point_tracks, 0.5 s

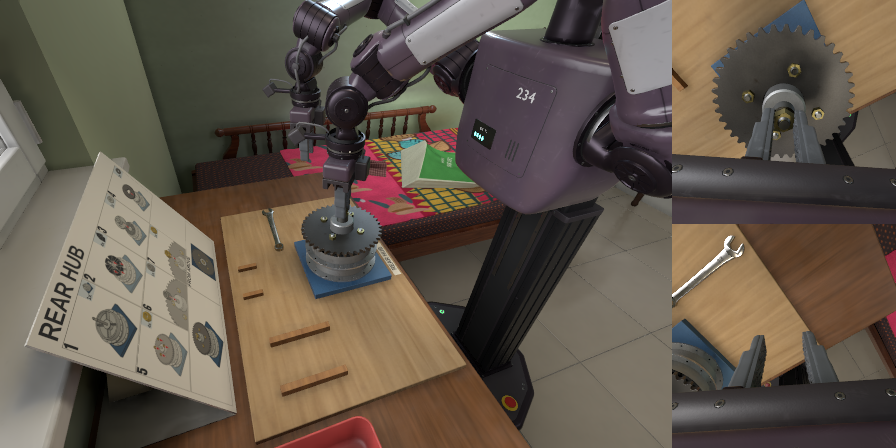R -73 -182 856, -2 79 61, 18 -60 78, 36. L 13 -32 675, -2 79 62, 29 -59 76, 18. Base. Camera 552, 2 -79 -61
0: (304.6, 102.9, 0.783)
1: (303.3, 155.7, 0.834)
2: (308.7, 146.2, 0.878)
10: (343.6, 151.6, 0.602)
11: (344.1, 201.8, 0.690)
12: (338.9, 212.4, 0.661)
base: (0.000, 0.000, 0.000)

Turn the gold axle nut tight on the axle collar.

0: (304.7, 102.8, 0.783)
1: (303.4, 155.7, 0.834)
2: (308.7, 146.2, 0.878)
10: (343.6, 151.9, 0.600)
11: (349.0, 206.5, 0.677)
12: (334.5, 207.7, 0.673)
